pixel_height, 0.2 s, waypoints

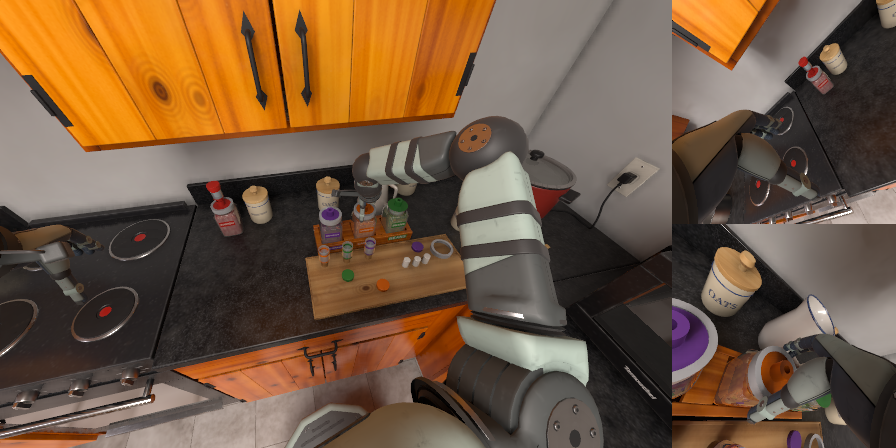R 95 523 555, 0 100 -1, 27 1 96, 81, tips 13 -10 104, 20 90 104, 5 89 105, -9 35 50. L -388 317 196, 0 100 0, 43 0 -90, 81, tips 13 10 103, 18 -89 104, 3 -89 105, -11 -90 102. Base. Camera 668, 0 73 68, 100 0 0

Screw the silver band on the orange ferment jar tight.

R364208145501447501500t500499500i500500500m500500500r500499504 L087269351500500500500 B500500500
